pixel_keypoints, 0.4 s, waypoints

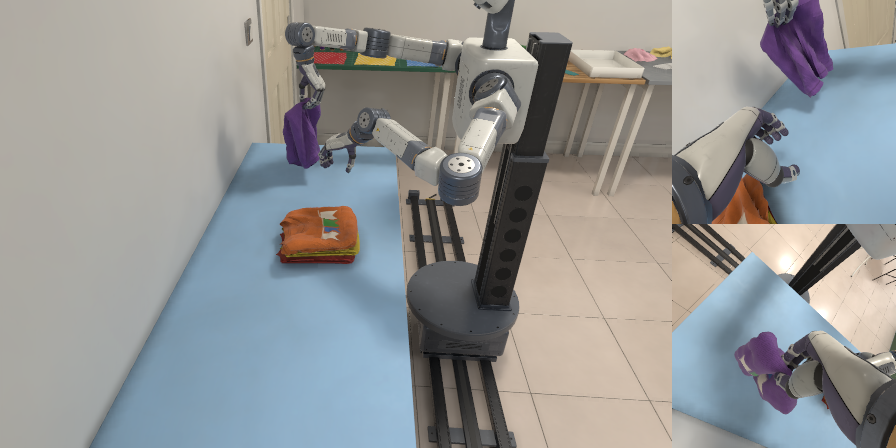R -107 -406 1619, -46 73 51, 89 42 21, 1, tips 17 42 122, 21 58 125, 3 57 125, -12 53 122, -28 54 109. L 10 -183 1498, -7 75 65, 85 38 -36, 50, tips 14 -15 124, 21 -79 125, 4 -80 126, -13 -80 122, -27 -81 109. Base. Camera 816, 1 -84 -55

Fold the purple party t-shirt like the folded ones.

R478276506461321504463323503t500510496i500493498m500497499r500500500l500501500 L505360500511415502495406499t500500500i500500500m500501500r500500500l500500500 B500500500
